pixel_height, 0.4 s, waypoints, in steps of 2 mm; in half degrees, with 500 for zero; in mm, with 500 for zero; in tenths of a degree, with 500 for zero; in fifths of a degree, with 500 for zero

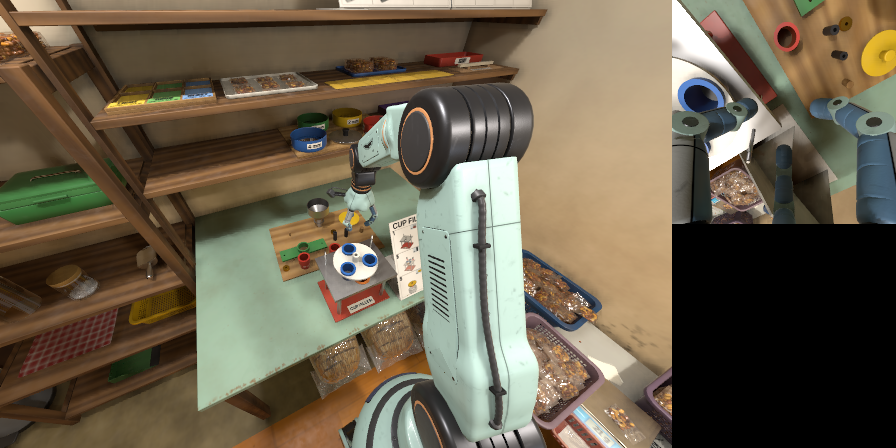R 69 532 563, -3 100 9, 62 -6 78, 57, tips 0 -37 147, 31 18 146, -32 18 147. Base. Head -24 44. Camera 1576, 0 70 72, 100 0 0

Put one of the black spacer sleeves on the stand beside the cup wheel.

R338222467494509500501t500500500i500500500m500500500 E501500
